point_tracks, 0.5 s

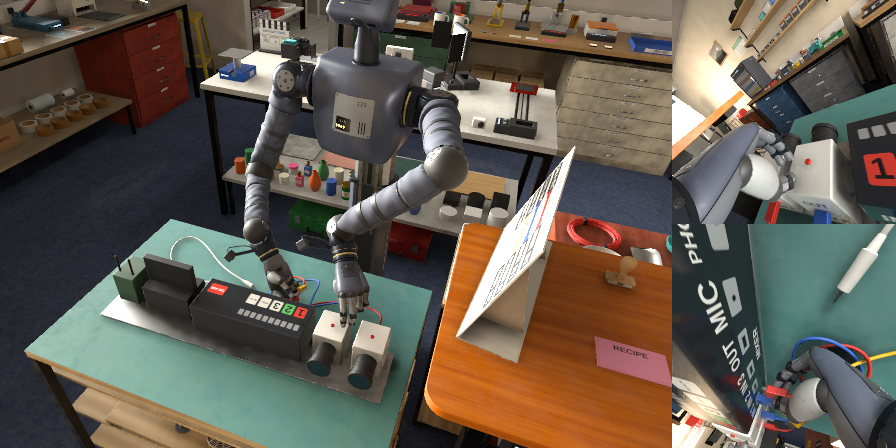R -120 206 1260, 62 52 -59, -2 76 65, 7, tips 15 34 125, 24 54 126, 7 56 125, -10 43 56, -22 41 51. L 23 229 1122, 2 95 30, -19 -29 94, 15, tips 15 -32 124, 24 -62 125, 6 -62 125, -10 -40 66, -21 -40 60. Base. Camera 979, 4 -80 -60
0: (267.6, 272.8, 1.331)
1: (291.0, 295.3, 1.251)
2: (291.4, 301.6, 1.269)
3: (0.015, 0.034, 0.125)
4: (0.024, 0.054, 0.126)
5: (0.007, 0.056, 0.125)
6: (-0.010, 0.043, 0.056)
7: (-0.022, 0.041, 0.051)
10: (343.5, 271.8, 1.086)
11: (342.9, 314.0, 1.138)
12: (345.9, 320.9, 1.105)
13: (0.015, -0.032, 0.124)
14: (0.024, -0.062, 0.125)
15: (0.006, -0.062, 0.125)
16: (-0.010, -0.040, 0.066)
17: (-0.021, -0.040, 0.060)
base: (0.000, 0.000, 0.000)

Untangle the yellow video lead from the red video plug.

0: (263.4, 277.0, 1.319)
1: (289.5, 299.2, 1.248)
2: (290.1, 303.8, 1.261)
3: (0.018, 0.060, 0.114)
4: (0.020, 0.040, 0.120)
5: (0.005, 0.044, 0.119)
6: (-0.010, 0.043, 0.055)
7: (-0.021, 0.041, 0.051)
10: (343.4, 275.3, 1.092)
11: (342.4, 315.3, 1.153)
12: (347.0, 325.9, 1.103)
13: (0.016, -0.014, 0.126)
16: (-0.010, -0.040, 0.065)
